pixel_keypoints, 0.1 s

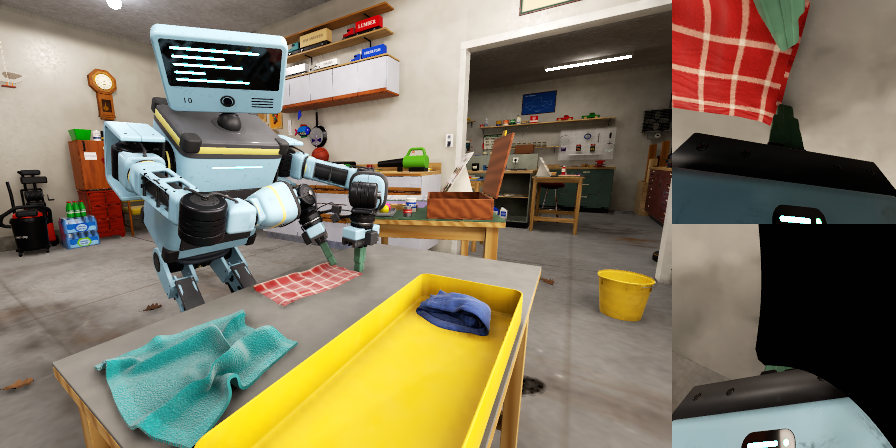R -12 110 954, 45 89 9, 4 8 -100, 0. L 66 123 913, -5 97 23, 67 -14 73, 0. Base. Camera 302, -2 -98 -18

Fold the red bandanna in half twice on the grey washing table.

R477502501496554501496556501 L525504500524563500520566500 B500500500
